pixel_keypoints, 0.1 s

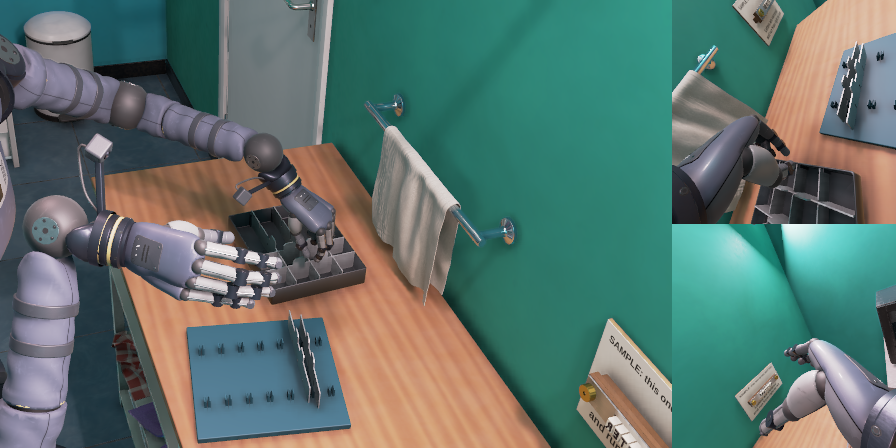R -105 33 1097, 82 7 57, 53 28 -80, 96, tips 15 -12 123, 21 106 124, 4 106 125, -13 107 122, -28 104 102. L -46 58 1790, 3 77 64, -86 -31 40, 1, tips 15 -35 124, 16 -59 125, 7 -44 74, -10 -40 66, -21 -39 60. Base. Camera 1227, 8 -80 -60

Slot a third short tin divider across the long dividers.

R317531500 L473490481470559483481563484t500499500i500501500m500500500r500500500l500500500 B500500500
